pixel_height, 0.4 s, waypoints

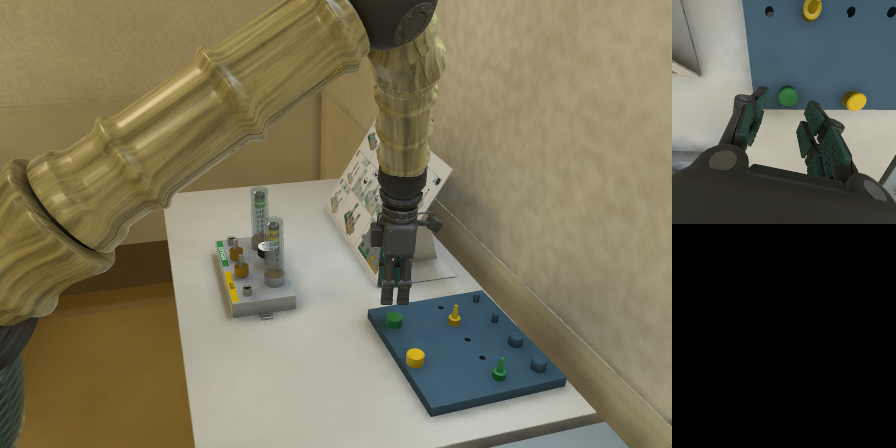R 125 641 1009, 0 100 0, 3 0 -100, 49. Base. Camera 743, 1 45 89, 100 -3 0

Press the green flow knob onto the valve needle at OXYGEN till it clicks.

R396295084500496500500 B500500500
